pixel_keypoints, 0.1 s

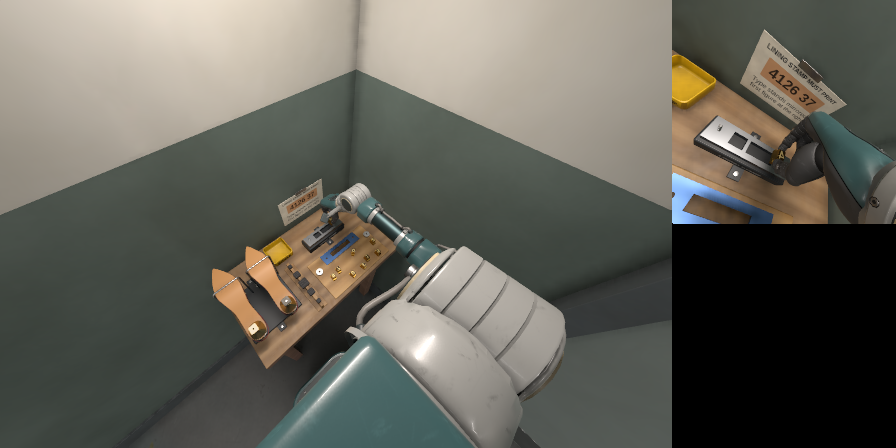R -22 -20 853, 0 57 82, -65 -62 43, 5, tips 15 32 124, 16 58 125, 6 45 63, -10 42 56, -22 42 51. Base. Head -42 55. Camera 1581, 0 -57 -82

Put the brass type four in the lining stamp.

R492458503494492506492488500t501510497i502490497m500500500r500500500l501499501 B500500500
